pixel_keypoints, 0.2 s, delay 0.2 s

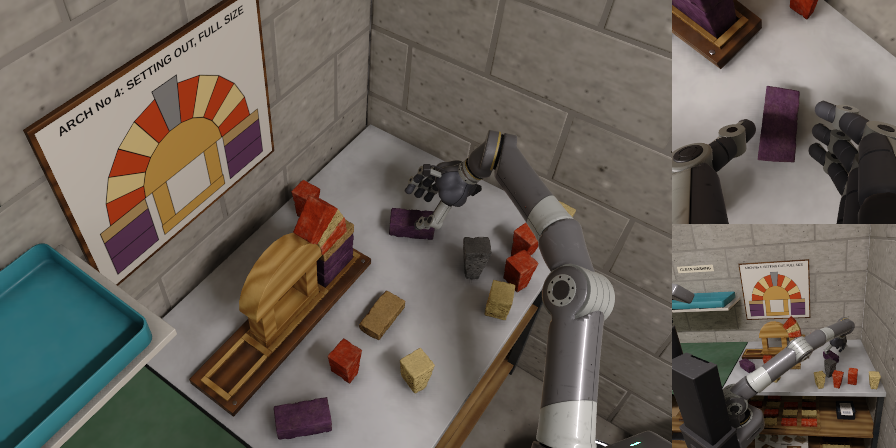R 215 -42 1696, -52 42 74, 6 -85 53, 71, tips 0 -48 175, 30 46 178, 0 46 178, -30 46 178. Base. Camera 1376, -1 -64 -77

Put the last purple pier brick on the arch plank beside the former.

R598435493580498499581449501t500499500m500500500r500500500 B500500500
